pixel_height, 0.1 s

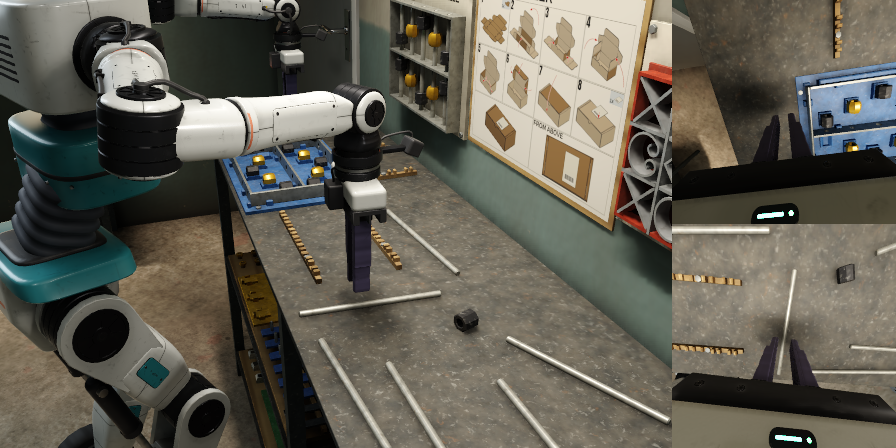R 22 498 848, 0 100 0, 23 0 -97, 22. L -125 470 1627, -1 100 0, 29 0 -96, 17. Base. Camera 552, -1 43 90, 100 2 0

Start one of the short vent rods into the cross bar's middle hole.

R357289032 L290113081 B500500500
